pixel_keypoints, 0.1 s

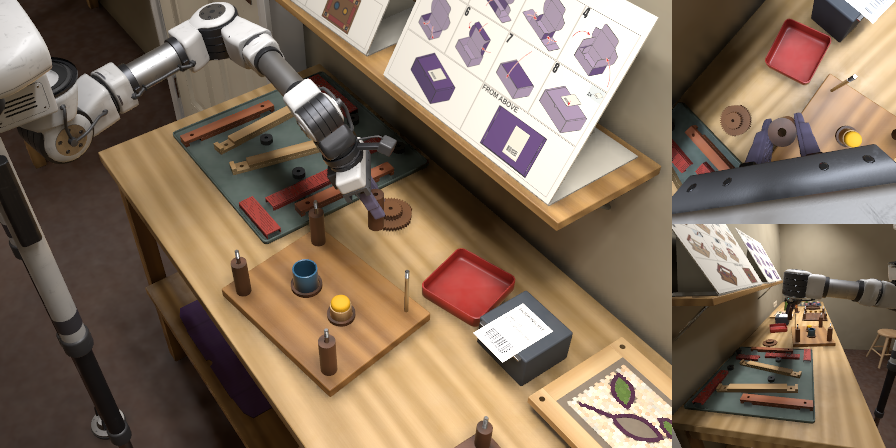R 76 -35 1504, 46 64 61, -2 70 -71, 29. Base. Camera 2018, -4 -71 -70

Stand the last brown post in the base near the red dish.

R523421469553478468552503471 B500500500
